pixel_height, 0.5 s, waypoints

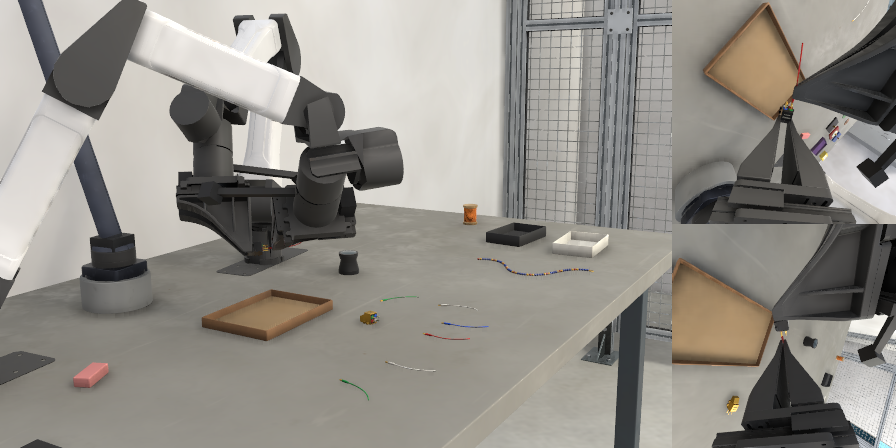R -86 241 1044, -14 65 75, -14 -76 64, 1. L -127 245 1053, 7 80 -60, 10 -60 -79, 10. Camera 340, 0 20 98, 100 2 0

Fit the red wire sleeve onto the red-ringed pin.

R275244098500502502499 L248246094501497498490
